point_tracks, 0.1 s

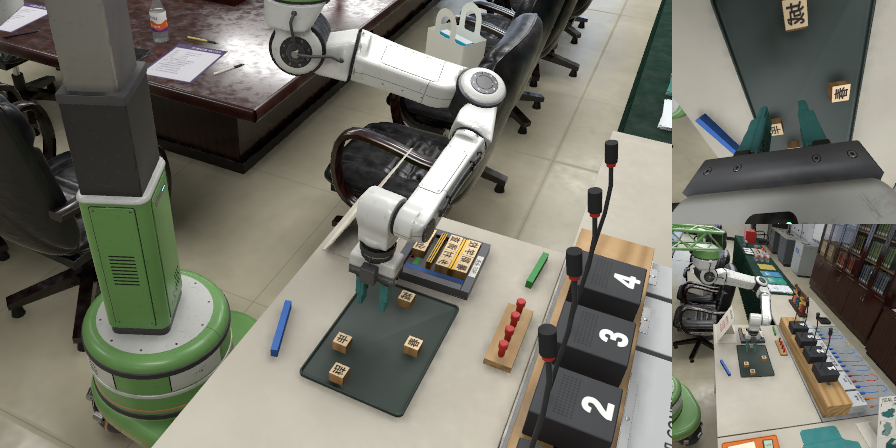R 75 152 1369, -3 79 61, 89 30 -34, 39. Base. Camera 1042, 3 -80 -61
0: (376.2, 253.0, 1.296)
1: (359.0, 293.7, 1.379)
2: (385.6, 303.5, 1.359)
base: (0.000, 0.000, 0.000)

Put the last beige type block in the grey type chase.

0: (360.1, 274.6, 1.246)
1: (343.3, 315.4, 1.330)
2: (370.6, 326.0, 1.309)
